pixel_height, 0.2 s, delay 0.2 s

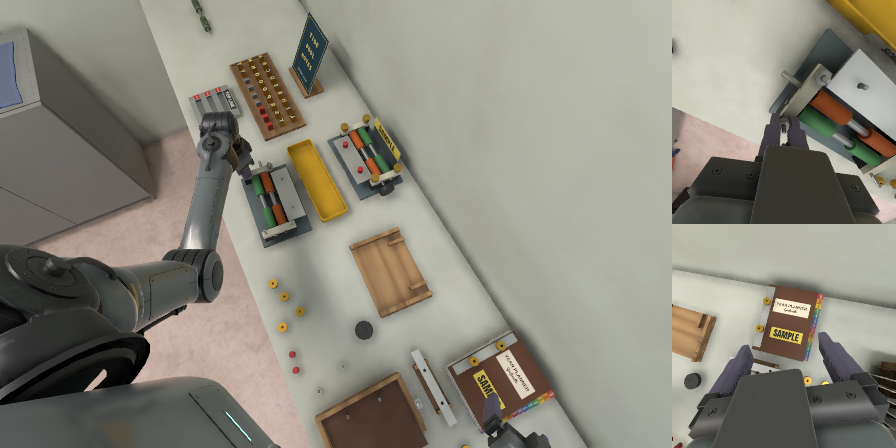R 338 700 -127, 38 82 43, 75 0 -66, 94. L -271 834 486, 0 100 0, 73 0 -69, 14. Base. Head 42 69. Camera 902, 0 93 36, 100 0 0

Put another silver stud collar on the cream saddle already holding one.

R515421202 L243172066500500500512 B500500500
